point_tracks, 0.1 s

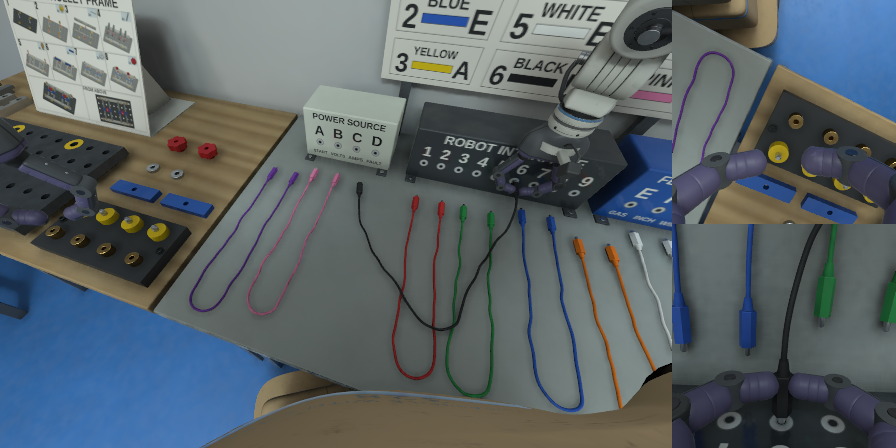R 360 -62 514, 0 60 80, -95 -25 18, 5, tips 0 -12 130, 0 10 131. L -325 -5 303, 0 60 80, -98 15 -11, 22, tips 0 19 130, 0 -19 130. Base. Camera 416, 0 -60 -80
0: (554.1, 141.8, 0.418)
1: (519.8, 194.0, 0.512)
2: (506.2, 191.1, 0.517)
3: (0.000, -0.012, 0.130)
4: (0.000, 0.010, 0.131)
10: (-66.0, 129.3, 0.206)
11: (42.2, 221.7, 0.301)
12: (80.7, 216.7, 0.305)
13: (0.000, 0.019, 0.130)
14: (0.000, -0.019, 0.130)
base: (0.000, 0.000, 0.000)

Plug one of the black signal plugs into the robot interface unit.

0: (553.1, 137.5, 0.424)
1: (517.8, 189.5, 0.518)
2: (507.2, 187.3, 0.522)
3: (0.000, 0.006, 0.116)
4: (0.000, -0.017, 0.110)
10: (-68.0, 129.9, 0.206)
11: (41.1, 222.3, 0.300)
12: (79.8, 217.3, 0.305)
